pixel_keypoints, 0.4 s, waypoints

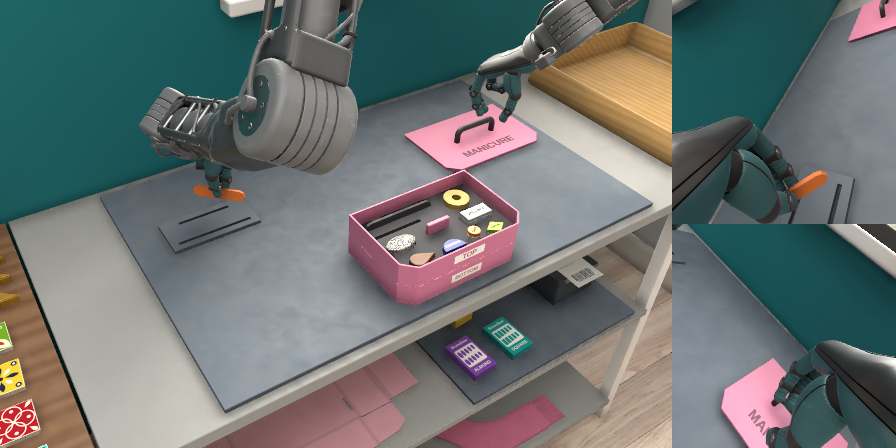R 292 -209 1300, 0 77 64, -79 -39 47, 27, tips 15 26 125, 23 68 125, 7 68 125, -10 40 67. L -200 -64 1196, -1 76 65, -17 64 -75, 0, tips 15 -37 124, 24 -53 125, 7 -53 125, -10 -44 55. Base. Camera 1560, 0 -77 -64

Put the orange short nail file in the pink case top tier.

R651224559649316555635303557t500500500i500500500m500500499r500500500 L411354478415448482422441477t502489496i499507497m499506497r500500500 B500500500
